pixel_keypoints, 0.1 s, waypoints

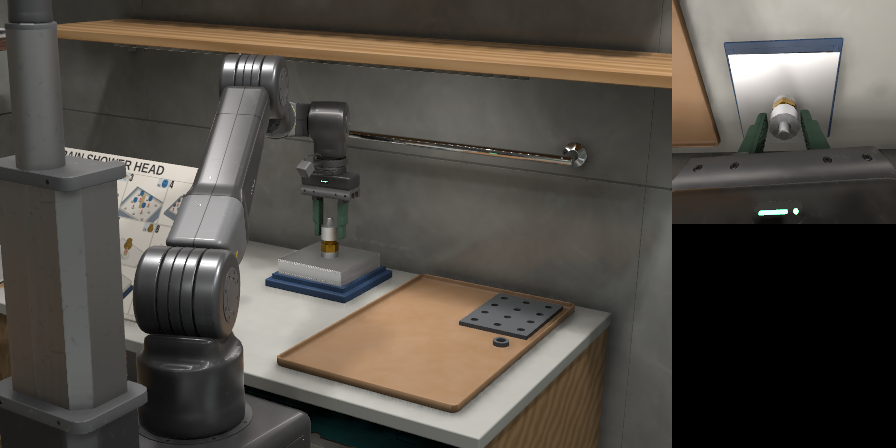R -11 13 2040, 0 96 27, -87 -13 47, 41. Base. Camera 677, 1 -96 -27

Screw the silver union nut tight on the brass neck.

R494423500498510505488508496 B500500500
